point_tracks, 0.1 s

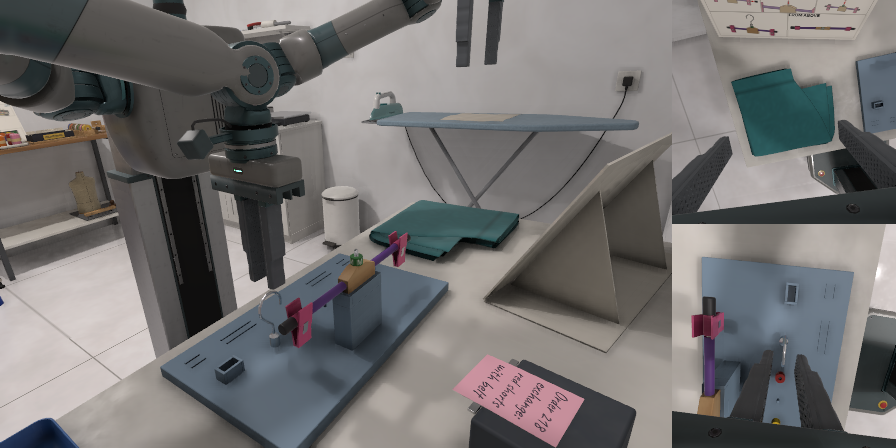R -96 70 562, 5 93 36, -77 -19 61, 27. L 288 -334 823, 5 93 36, -65 31 -70, 128. Camera 396, -5 -93 -36
0: (255.6, 190.0, 0.519)
1: (277.3, 278.0, 0.547)
2: (254.9, 268.9, 0.576)
10: (481.4, -8.8, 0.780)
11: (461.0, 59.4, 0.772)
12: (490.6, 57.6, 0.875)

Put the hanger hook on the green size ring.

0: (258.6, 222.6, 0.532)
1: (280.3, 306.1, 0.563)
2: (257.2, 296.4, 0.590)
10: (481.3, -8.8, 0.780)
11: (461.1, 59.4, 0.772)
12: (490.7, 57.6, 0.875)
